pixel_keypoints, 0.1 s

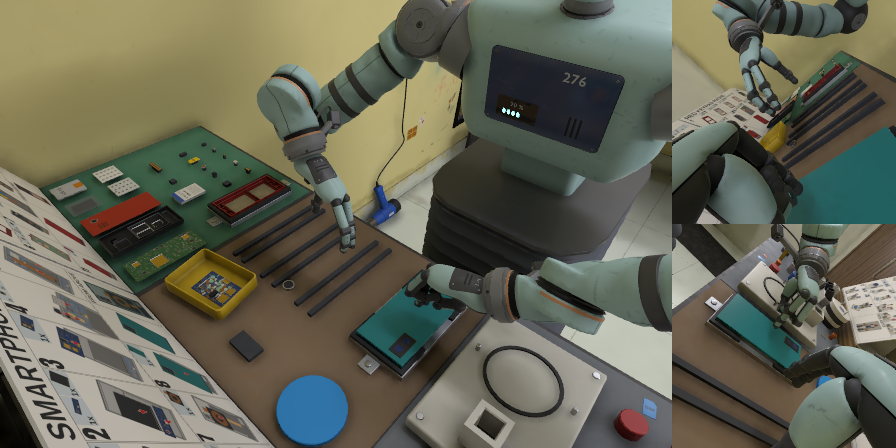R -8 2 682, -1 77 64, 52 55 -65, 81, tips 13 -11 103, 18 89 104, 3 90 105. L 121 113 622, -36 55 75, 83 56 -2, 0, tips 18 -37 67, 15 -40 105, 5 -37 62. Base. Camera 537, 1 -77 -64

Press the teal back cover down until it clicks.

R494402500478476500511528500i500499500m500500500 L624563527584628522572618522t500500500i500500500m500500500 B500500500
